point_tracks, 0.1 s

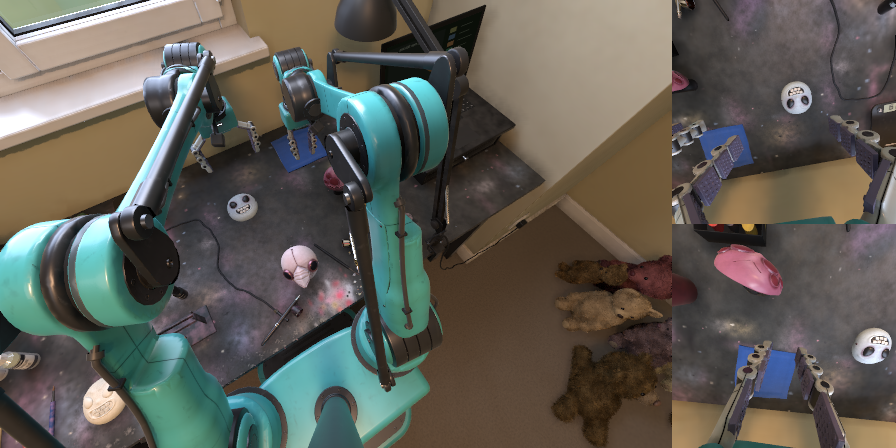R -94 -218 839, 0 47 88, -89 40 -21, 36. L -266 -168 741, 0 47 88, -85 46 -25, 116. Camera 787, 0 -47 -88
0: (298.1, 116.5, 0.732)
1: (311.6, 145.7, 0.844)
2: (294.2, 152.3, 0.833)
10: (215.7, 122.3, 0.635)
11: (207.5, 169.2, 0.724)
12: (256.7, 147.9, 0.758)

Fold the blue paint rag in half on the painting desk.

0: (285.3, 117.0, 0.785)
1: (299.4, 144.3, 0.897)
2: (282.8, 150.4, 0.886)
10: (215.7, 122.4, 0.635)
11: (207.6, 169.3, 0.724)
12: (256.7, 147.9, 0.758)
